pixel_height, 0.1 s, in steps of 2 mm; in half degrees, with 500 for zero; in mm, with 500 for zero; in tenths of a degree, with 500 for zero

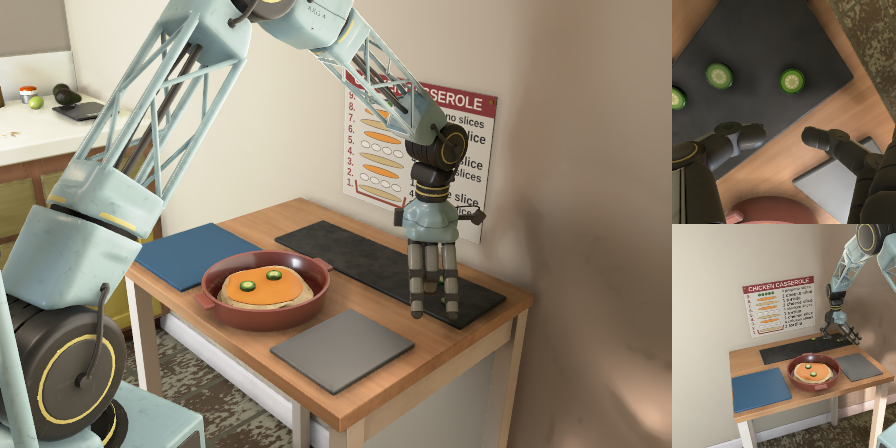R 177 586 1067, -1 100 -1, 1 -1 -100, 37, tips 0 -31 158, 30 125 157, 0 29 160, -30 125 157. Base. Camera 1496, 1 40 92, 100 -2 0

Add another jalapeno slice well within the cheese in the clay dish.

R444290449501500500501t500500500i500500500m500500500r500499500 B500500500
